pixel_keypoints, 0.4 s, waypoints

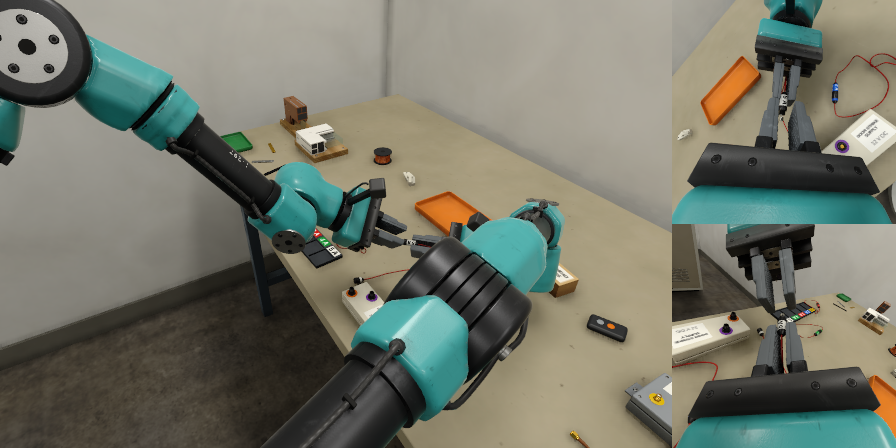R 149 41 790, -94 -15 29, 25 -90 36, 9. L 103 20 770, 88 37 29, -26 90 -35, 16. Camera 600, -4 -81 -59

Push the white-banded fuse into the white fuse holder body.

R650549500579540502582525498 L456477490515499535513472530
